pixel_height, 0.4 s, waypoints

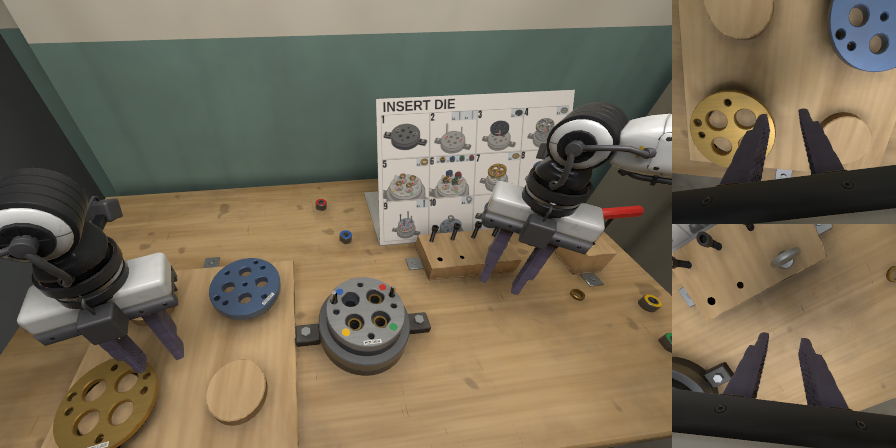R 276 426 321, 0 100 0, 88 0 -48, 38. L -247 431 195, 0 100 0, 93 0 37, 38. Base. Camera 501, 0 68 73, 100 0 0

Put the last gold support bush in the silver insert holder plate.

R570284032501465500500 L157353070500500500500 B500500500
